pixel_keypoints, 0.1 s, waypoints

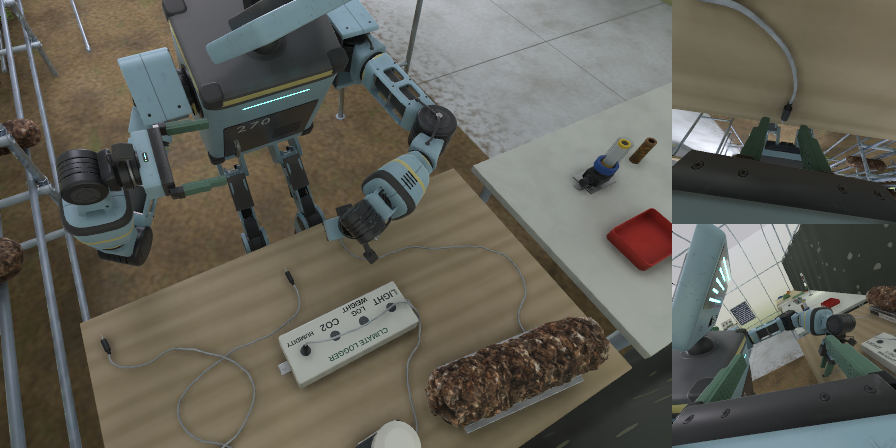R -226 -129 750, 91 -26 32, 35 89 -28, 110. L 8 5 1047, -22 5 97, -93 28 -23, 40. Base. Camera 1768, 3 -56 -83

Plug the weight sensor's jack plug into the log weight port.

R304413500 L513504514491512513513502512 B500500500
